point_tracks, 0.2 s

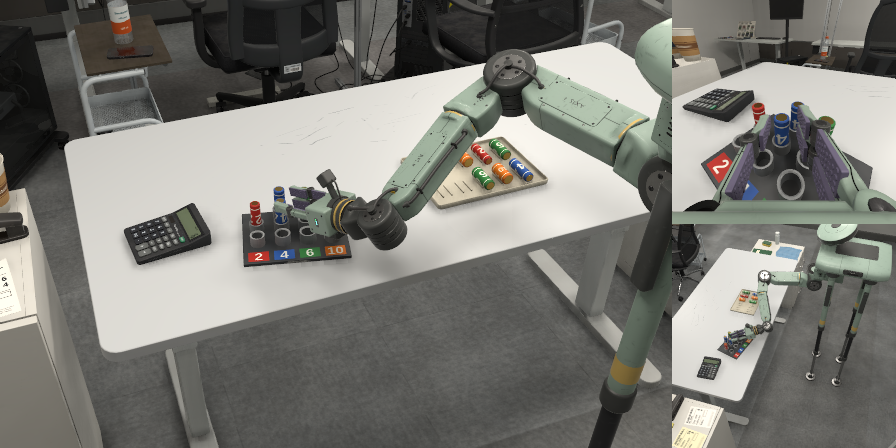R -89 -42 1494, -69 -17 70, 69 -44 57, 33. Base. Camera 956, -1 -80 -61
0: (331.7, 211.7, 1.410)
1: (279.6, 207.6, 1.479)
2: (299.5, 196.0, 1.510)
base: (0.000, 0.000, 0.000)

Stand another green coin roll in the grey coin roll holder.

0: (345.3, 192.9, 1.395)
1: (293.8, 194.0, 1.469)
2: (313.9, 183.3, 1.499)
